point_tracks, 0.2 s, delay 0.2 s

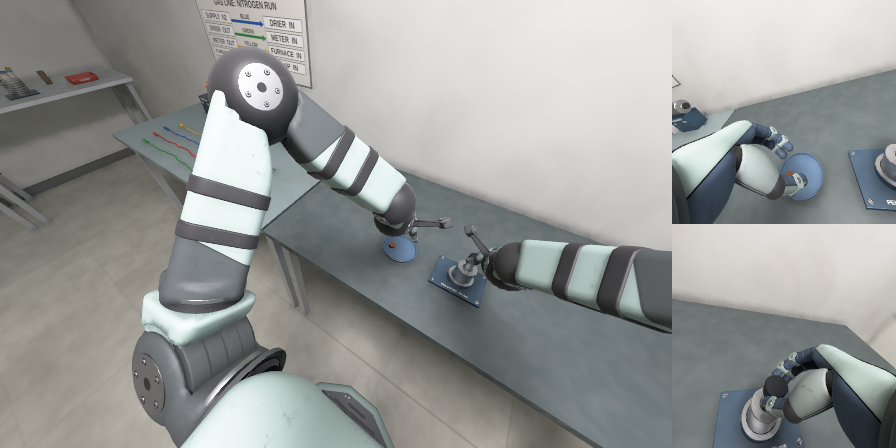R 363 89 578, -14 23 96, 96 -20 19, 23, tips 12 19 104, 21 54 105, 5 55 105, -8 36 47. L 202 21 582, 45 62 65, -7 75 -66, 31, tips 13 -17 104, 20 -61 105, 5 -61 106, -9 -34 56. Camera 610, 0 -66 -75
0: (519.3, 252.7, 0.462)
1: (468.8, 259.6, 0.574)
2: (482.7, 255.7, 0.582)
3: (0.012, 0.019, 0.104)
4: (0.021, 0.054, 0.105)
5: (0.005, 0.055, 0.105)
6: (-0.008, 0.036, 0.047)
10: (400.7, 199.5, 0.505)
11: (414.4, 238.8, 0.566)
12: (411.3, 223.7, 0.599)
13: (0.013, -0.017, 0.104)
14: (0.020, -0.061, 0.105)
15: (0.005, -0.061, 0.106)
16: (-0.009, -0.034, 0.056)

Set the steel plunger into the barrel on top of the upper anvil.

0: (517.1, 254.9, 0.467)
1: (470.0, 260.6, 0.580)
2: (478.9, 258.1, 0.585)
3: (0.015, 0.040, 0.098)
4: (0.018, 0.042, 0.101)
5: (0.005, 0.046, 0.102)
10: (400.6, 199.5, 0.505)
11: (414.3, 238.9, 0.566)
12: (411.2, 223.7, 0.599)
13: (0.012, -0.017, 0.104)
